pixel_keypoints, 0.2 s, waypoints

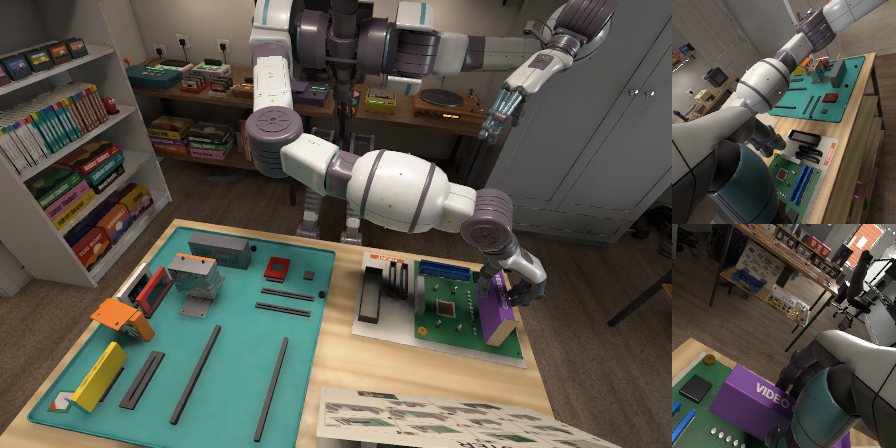R 375 159 721, -6 73 68, 98 17 -9, 44, tips 21 26 153, 34 90 155, 10 90 154. L 401 -233 756, -7 74 67, 75 -40 52, 119, tips 21 12 152, 34 -127 155, 9 -129 155. Base. Camera 694, 7 -74 -67

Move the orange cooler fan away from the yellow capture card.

R689544484648592486681601485t500500500i500500500m500500500 L689275500678344500651365500t501500500i500498500m500499500 B500500500
